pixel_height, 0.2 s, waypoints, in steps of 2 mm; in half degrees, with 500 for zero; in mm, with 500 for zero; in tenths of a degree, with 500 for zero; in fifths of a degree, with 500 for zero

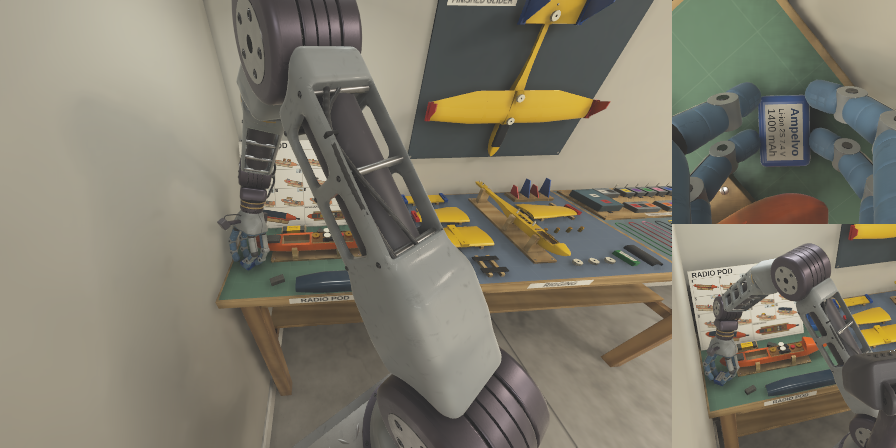R -260 478 459, -21 93 -31, -83 0 56, 27, tips 18 -22 146, 18 22 146, -18 25 148, -18 -25 148. Base. Head -30 38. Camera 1368, 0 61 79, 100 0 0

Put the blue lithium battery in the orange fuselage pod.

R245253455500500500501t500500500i500501500m500492498r500507498 B500500500
